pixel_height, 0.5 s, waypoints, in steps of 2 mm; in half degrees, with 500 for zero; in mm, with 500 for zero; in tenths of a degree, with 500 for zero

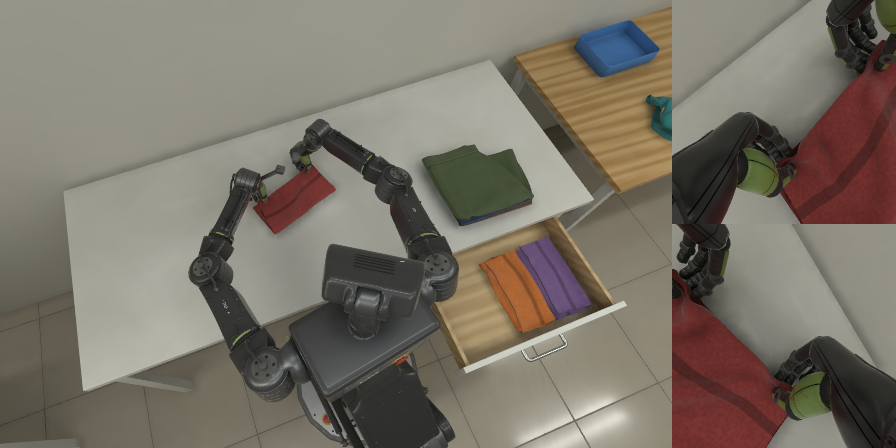R -136 1231 803, 16 96 -22, -79 25 56, 8, tips 17 38 123, 21 61 125, 4 61 125, -13 58 122, -28 62 110. L -273 1228 682, 17 96 -20, 38 -25 -89, 8, tips 17 -38 123, 21 -61 125, 4 -60 125, -12 -59 122, -28 -61 110. Base. Camera 2066, -2 90 43, 100 2 0

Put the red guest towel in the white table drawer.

R304168417504501503534t497477502i501517500m500517500r500518500l500518499 L263197418504500503535t498522502i500483500m500483501r500484500l501481500 B500500500
